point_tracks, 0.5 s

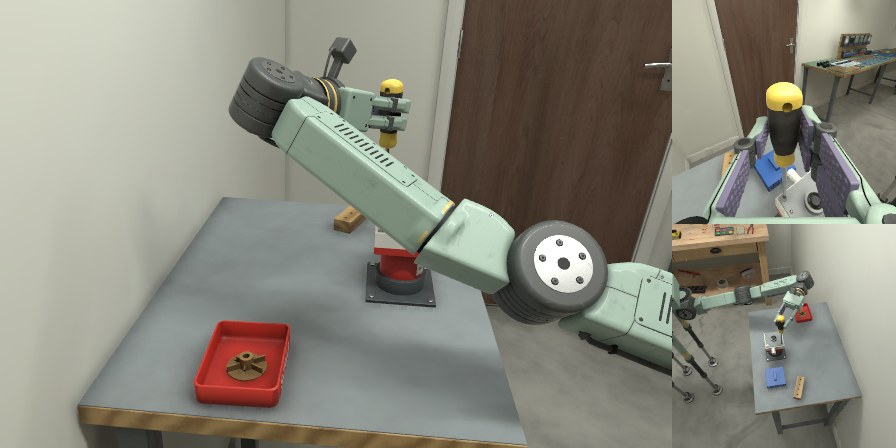R 76 -168 808, 64 -9 77, 75 31 -58, 32. Base. Camera 473, 4 -90 -43
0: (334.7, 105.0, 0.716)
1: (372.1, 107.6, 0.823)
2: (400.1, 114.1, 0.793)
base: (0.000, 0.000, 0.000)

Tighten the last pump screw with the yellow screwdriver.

0: (337.1, 109.2, 0.718)
1: (381.1, 113.2, 0.817)
2: (392.0, 115.9, 0.806)
